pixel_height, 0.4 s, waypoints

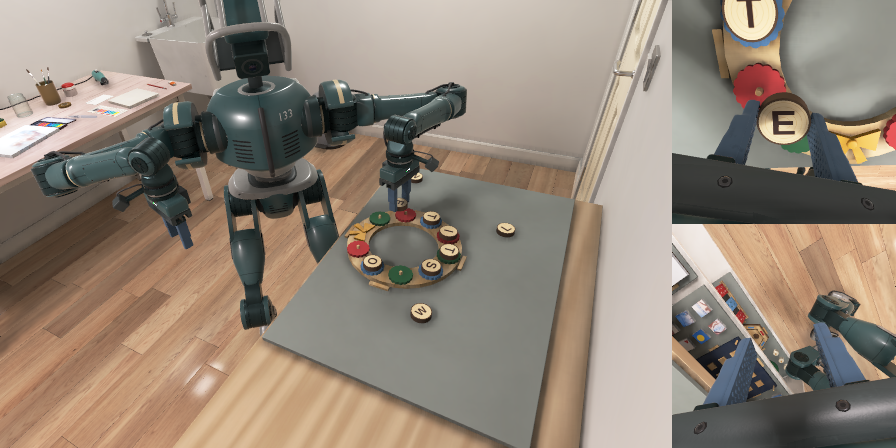R -398 604 755, 0 100 0, -71 0 71, 54. L 124 672 938, 1 100 -2, -68 -1 -74, 44. Base. Camera 760, -4 62 79, 100 7 0

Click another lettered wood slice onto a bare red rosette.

R179236156 L401197089501499500490 B500500500
